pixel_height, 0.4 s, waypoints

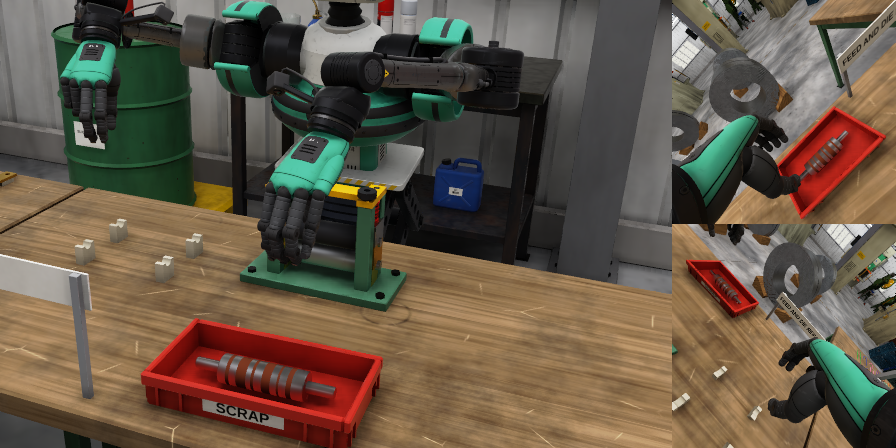R -361 387 1235, 1 100 -1, -5 -1 -100, 52, tips 14 13 124, 24 80 125, 7 80 125, -10 40 66, -22 39 60. L -39 418 894, 0 100 0, 53 0 85, 53, tips 15 -13 124, 21 -81 125, 4 -80 125, -13 -81 122, -27 -82 111. Base. Camera 637, 1 40 92, 100 -3 0

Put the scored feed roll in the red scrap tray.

R105127251500500500499t499501500i500500500m500500500r500500500l500500500 L377216237501500500499t500501500i500500500m500500500r500500500l499499498 B500500500
